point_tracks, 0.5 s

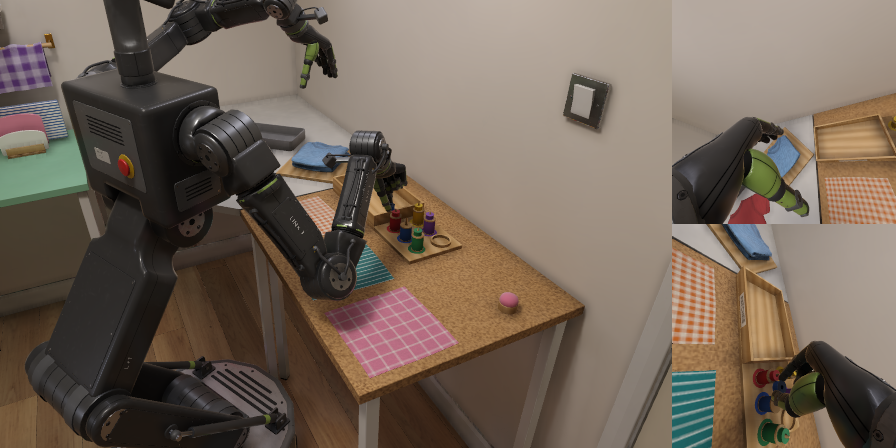R 131 -52 1279, 26 85 46, 26 -52 82, 7, tips 15 31 125, 15 61 126, 7 44 68, -10 42 60, -21 40 54. L -44 -368 1303, 1 85 52, -62 42 -67, 96, tips 15 12 123, 21 -106 124, 4 -106 125, -13 -107 122, -28 -104 102. Base. Camera 731, -1 -85 -52
0: (377.0, 157.9, 1.225)
1: (386.9, 204.5, 1.269)
2: (388.8, 199.2, 1.290)
3: (0.015, 0.031, 0.125)
4: (0.015, 0.061, 0.126)
5: (0.007, 0.044, 0.068)
6: (-0.010, 0.042, 0.060)
7: (-0.021, 0.040, 0.054)
10: (316.3, 27.4, 1.241)
11: (302.6, 82.7, 1.265)
12: (332.1, 72.3, 1.342)
13: (0.015, 0.012, 0.123)
14: (0.021, -0.106, 0.124)
15: (0.004, -0.106, 0.125)
16: (-0.013, -0.107, 0.122)
17: (-0.028, -0.104, 0.102)
base: (0.000, 0.000, 0.000)

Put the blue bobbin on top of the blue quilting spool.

0: (388.6, 158.2, 1.227)
1: (396.4, 205.6, 1.267)
2: (400.2, 202.1, 1.281)
3: (0.016, 0.037, 0.123)
4: (0.016, 0.056, 0.124)
5: (0.007, 0.044, 0.067)
6: (-0.010, 0.041, 0.060)
10: (316.2, 27.4, 1.241)
11: (302.6, 82.7, 1.264)
12: (332.0, 72.2, 1.342)
